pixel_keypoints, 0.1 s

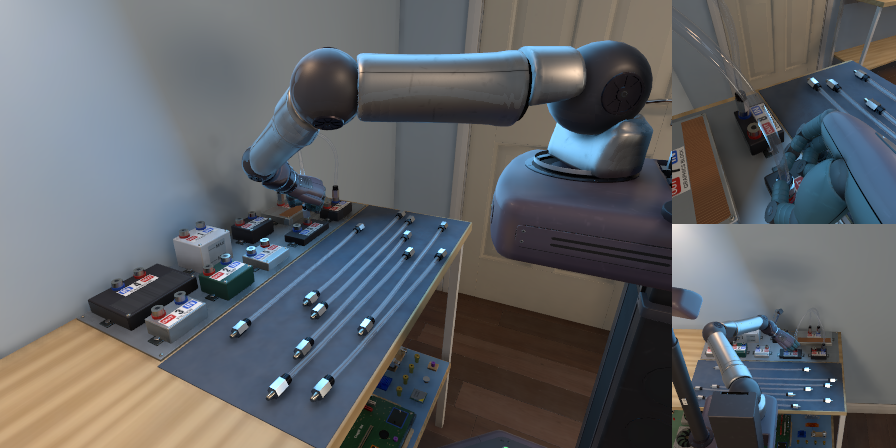R -76 -49 1050, -12 51 85, 97 -13 22, 4, tips 17 28 107, 19 53 107, 6 43 74, -10 41 66, -21 39 60. Base. Camera 451, -3 -91 -40

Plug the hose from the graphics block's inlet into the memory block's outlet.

R473434504466476505473475503t500500500i500497500m500500500r500500500l500500500 B500500500
